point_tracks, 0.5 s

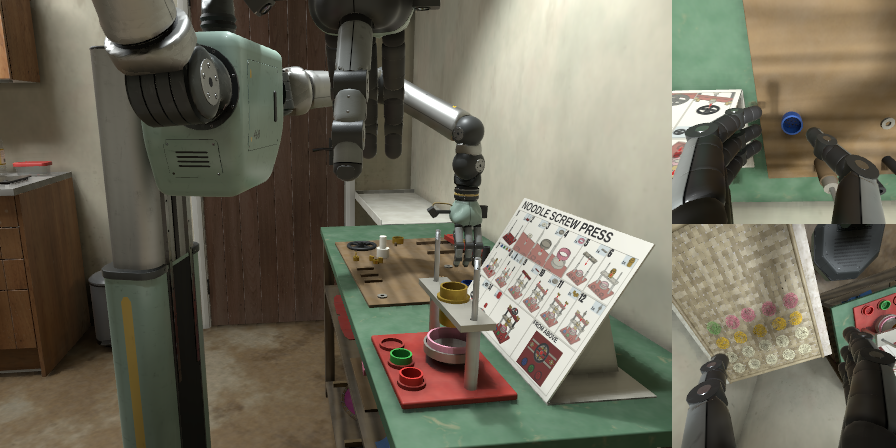R 19 -60 395, 1 97 22, 15 -22 96, 126, tips 0 -75 145, 23 74 147, 0 74 147, -23 74 147. L 320 82 1272, -1 98 22, -1 -22 98, 51, tips 0 35 145, 23 -33 146, 0 -34 146, -23 -34 146. Base. Camera 469, -1 -98 -22
0: (360.1, -18.9, 0.368)
1: (347.2, 154.5, 0.324)
2: (367.6, 140.3, 0.465)
3: (0.000, -0.075, 0.145)
4: (0.023, 0.074, 0.147)
5: (0.000, 0.074, 0.147)
6: (-0.023, 0.074, 0.147)
10: (464.5, 208.9, 1.245)
11: (457.8, 251.4, 1.307)
12: (465.1, 259.4, 1.237)
13: (0.000, 0.035, 0.145)
14: (0.023, -0.033, 0.146)
15: (0.000, -0.034, 0.146)
16: (-0.023, -0.034, 0.146)
base: (0.000, 0.000, 0.000)

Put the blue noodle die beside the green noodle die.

0: (360.1, -18.8, 0.368)
1: (347.1, 154.5, 0.324)
2: (367.5, 140.4, 0.465)
10: (471.6, 220.9, 1.271)
11: (465.2, 261.9, 1.333)
12: (472.8, 270.5, 1.263)
13: (0.000, 0.036, 0.145)
14: (0.023, -0.034, 0.146)
15: (0.000, -0.034, 0.147)
